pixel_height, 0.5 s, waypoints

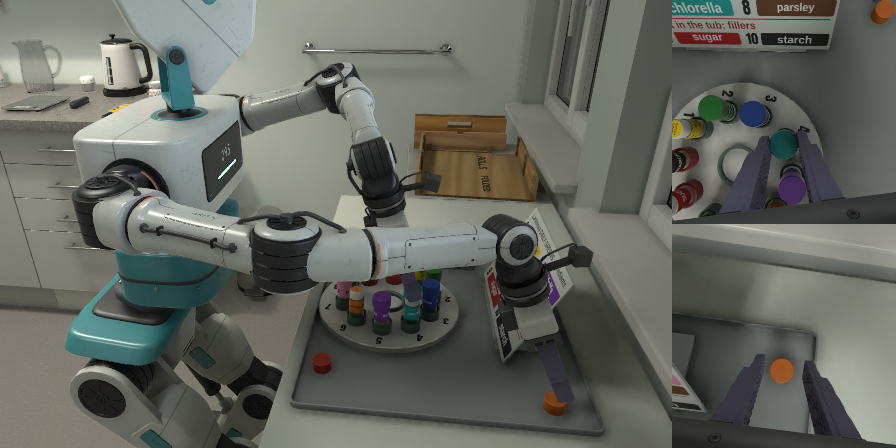R 333 580 629, 41 91 -6, -14 0 -99, 46. L 129 534 821, 29 96 1, 4 0 -100, 32. Base. Camera 642, -1 44 90, 100 1 0

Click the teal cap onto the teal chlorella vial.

R558379063 L410298084500500500468 B500500500
